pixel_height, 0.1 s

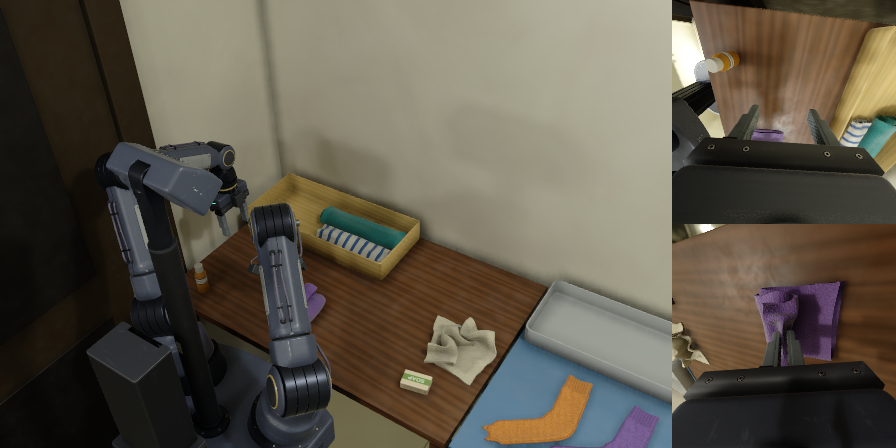R -169 1317 1345, 32 92 -23, -76 39 52, 8. L -343 1206 1521, 7 100 -6, 57 1 82, 70. Base. Camera 1376, -3 63 78, 100 5 0

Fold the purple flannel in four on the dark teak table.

R296294056499500498498 L235223170 B500500500
